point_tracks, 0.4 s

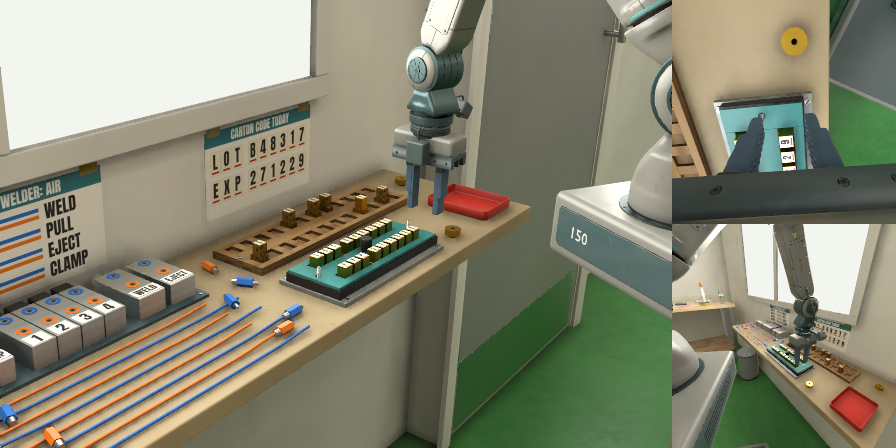R 146 -34 1420, -3 93 37, 80 25 -55, 38. Base. Camera 1329, 3 -93 -37
0: (429.3, 131.2, 1.375)
1: (409.5, 198.0, 1.436)
2: (439.5, 206.2, 1.404)
base: (0.000, 0.000, 0.000)

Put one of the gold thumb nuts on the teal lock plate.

0: (454.9, 135.3, 1.421)
1: (432.4, 203.9, 1.462)
2: (465.9, 203.6, 1.469)
